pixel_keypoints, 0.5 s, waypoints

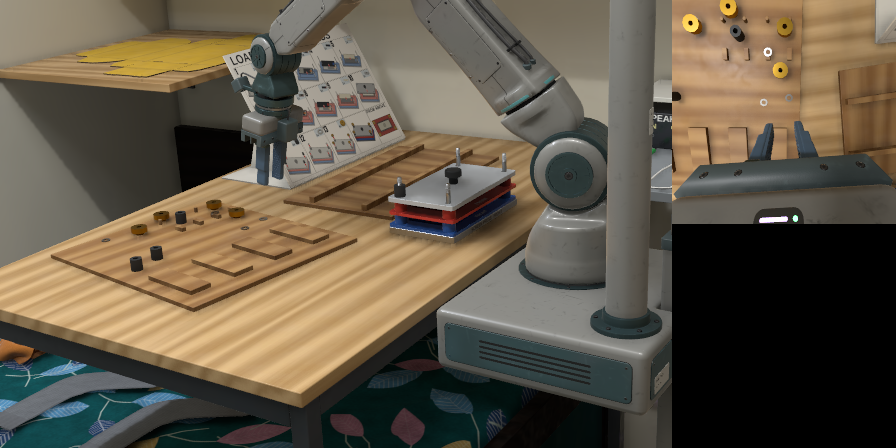R -117 -88 1863, -7 90 44, 63 -30 72, 29. Base. Camera 1461, -7 -94 -33

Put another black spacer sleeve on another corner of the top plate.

R353363529335456531352444533 B500500500
